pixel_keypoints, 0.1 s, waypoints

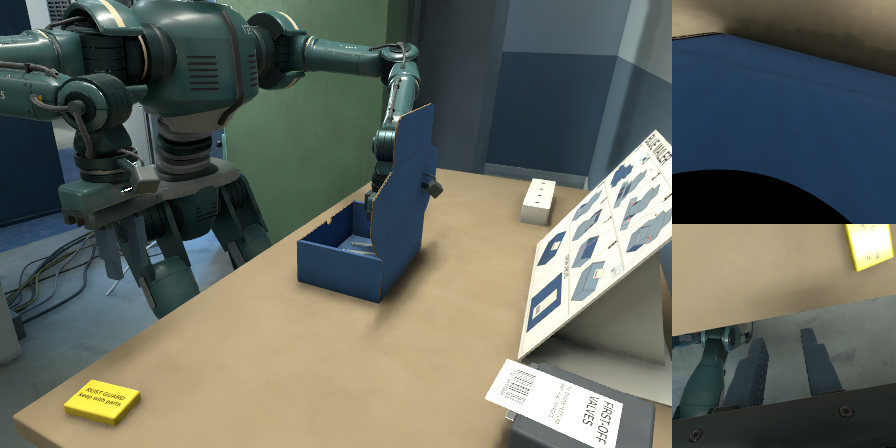R -278 52 606, -1 92 38, -43 34 -83, 30. L 100 48 916, -2 92 39, -43 34 -83, 22. Base. Camera 1210, 2 -92 -39

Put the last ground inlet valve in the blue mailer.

R267435467312547497255592438 L553427487545520484553507490 B500500500
